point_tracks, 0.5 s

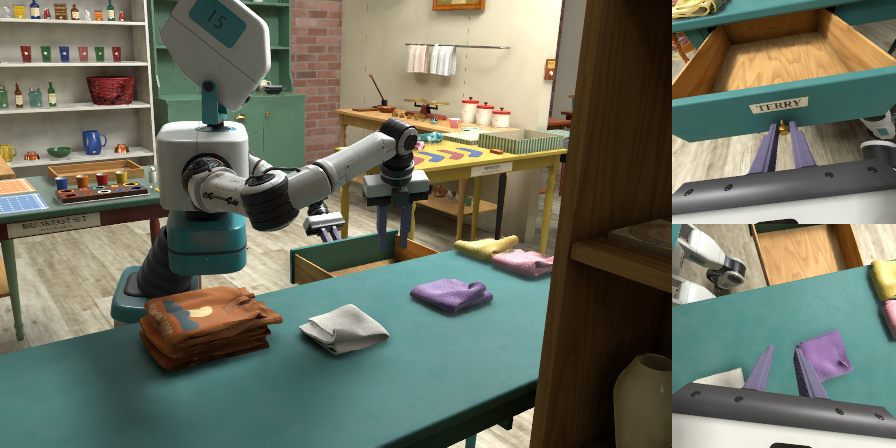R 124 41 1352, 1 81 58, 98 -11 14, 36. L 19 113 1960, 41 81 -43, -83 14 -54, 21. Base. Camera 1350, 2 -96 -29
0: (394.0, 195.6, 1.282)
1: (379.2, 243.3, 1.348)
2: (404.1, 240.3, 1.356)
10: (325.6, 228.0, 2.011)
11: (335.4, 259.9, 1.949)
12: (346.3, 257.7, 1.971)
base: (0.000, 0.000, 0.000)

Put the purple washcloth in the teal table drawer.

0: (386.7, 212.0, 1.276)
1: (385.1, 261.4, 1.342)
2: (412.5, 249.2, 1.349)
10: (325.8, 228.0, 2.012)
11: (338.6, 259.2, 1.956)
12: (343.9, 258.1, 1.967)
